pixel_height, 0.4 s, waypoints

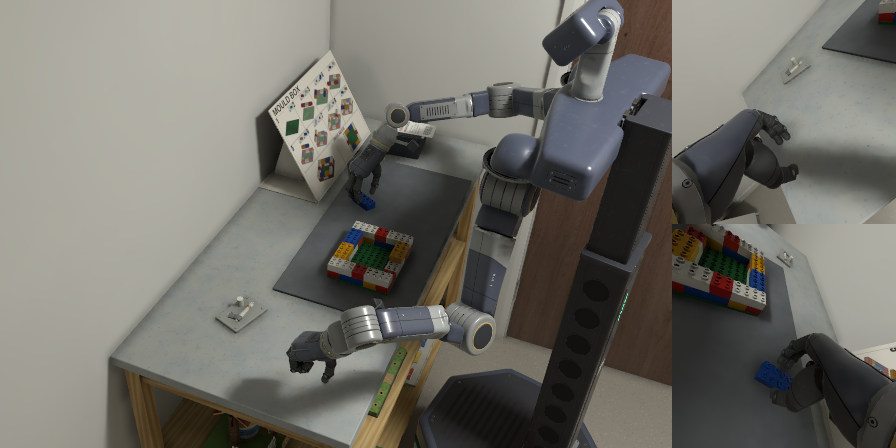R 116 1224 1701, 1 100 0, -78 1 -62, 39, tips 15 20 124, 24 73 126, 6 74 126, -10 40 66, -21 39 60. L -12 1190 1025, 0 100 -1, 83 0 -56, 39, tips 15 -19 124, 24 -73 125, 7 -73 125, -10 -40 66, -21 -39 59. Base. Camera 1269, 2 62 79, 100 -3 0

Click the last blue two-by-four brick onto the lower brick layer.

R363197030500500500489t500505501i500492500m500494500r500500500l500500499 L313370079500500500501t500500500i500500500m500500500r500500500l500500500
